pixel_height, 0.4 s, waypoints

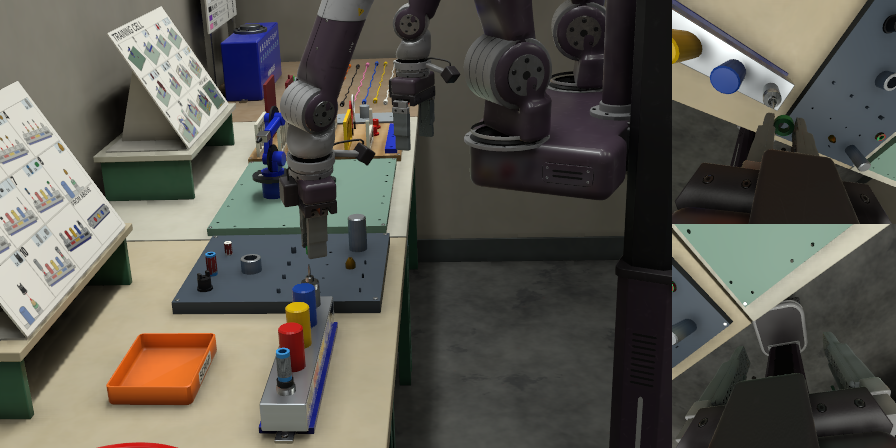R 127 493 1787, 0 100 0, 51 0 86, 94. L -63 526 1329, -4 99 15, -28 -16 95, 25. Base. Camera 648, -2 35 94, 100 6 0

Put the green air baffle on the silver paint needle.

R414136155 L307248123500505501476 B501500500
